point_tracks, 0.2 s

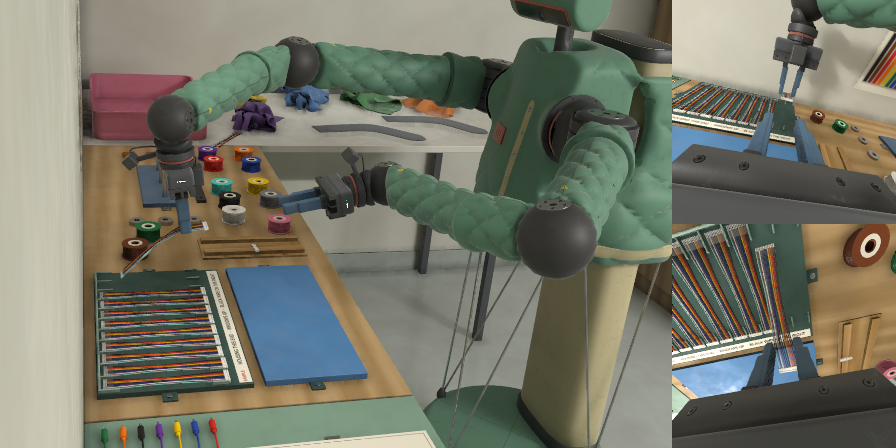R -290 -1 1620, 4 91 41, -27 -38 89, 26. L -96 -38 1649, -96 21 -19, -26 -38 89, 31. Base. Camera 1545, 9 -92 -37
0: (176.1, 163.7, 1.571)
1: (184.9, 227.3, 1.599)
2: (182.3, 218.1, 1.640)
10: (344.9, 191.4, 1.673)
11: (283.4, 199.0, 1.672)
12: (288.8, 208.5, 1.627)
base: (0.000, 0.000, 0.000)

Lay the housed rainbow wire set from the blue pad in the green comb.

0: (169.5, 172.4, 1.573)
1: (170.1, 233.7, 1.609)
2: (169.1, 229.6, 1.627)
10: (344.4, 189.6, 1.665)
11: (283.8, 203.5, 1.672)
12: (289.6, 213.7, 1.625)
